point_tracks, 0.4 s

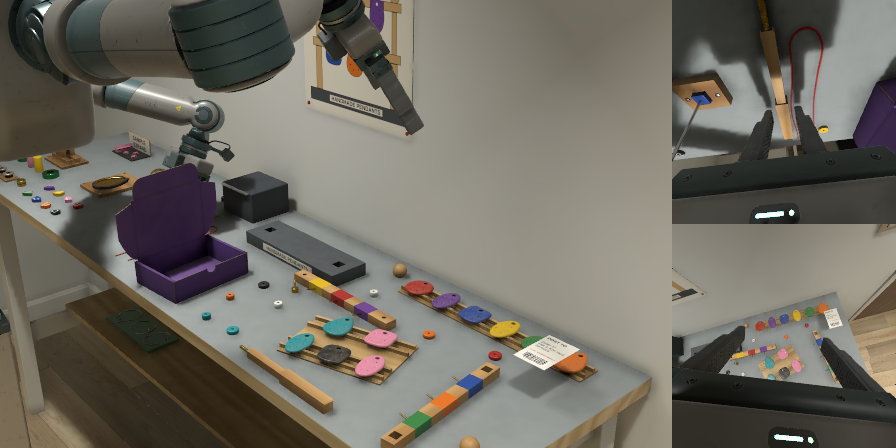R 87 -182 1318, 45 60 66, 33 58 -75, 128. L -387 -3 2022, -37 93 5, 64 30 -71, 36. Base. Camera 826, -2 -92 -40
0: (358.1, 39.9, 1.239)
1: (375.5, 76.7, 1.373)
2: (413.3, 124.3, 1.263)
10: (183.6, 172.6, 2.015)
11: (170.7, 225.5, 2.002)
12: (158.2, 218.1, 2.042)
base: (0.000, 0.000, 0.000)

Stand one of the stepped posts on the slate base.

0: (358.2, 39.9, 1.239)
1: (375.6, 76.7, 1.373)
2: (413.3, 124.3, 1.263)
10: (181.4, 178.3, 2.017)
11: (168.6, 231.3, 2.003)
12: (156.1, 223.8, 2.043)
